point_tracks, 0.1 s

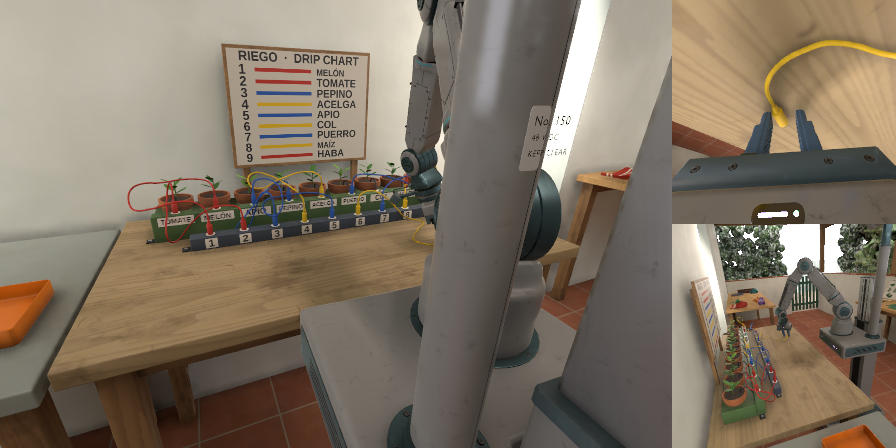R 282 42 846, 36 90 26, 23 -35 91, 28. Base. Camera 367, 1 -93 -36
0: (429.6, 197.1, 0.816)
1: (443.2, 242.9, 0.824)
2: (442.0, 235.5, 0.868)
base: (0.000, 0.000, 0.000)

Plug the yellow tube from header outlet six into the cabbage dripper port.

0: (428.0, 197.7, 0.815)
1: (443.7, 242.8, 0.823)
2: (442.0, 235.4, 0.868)
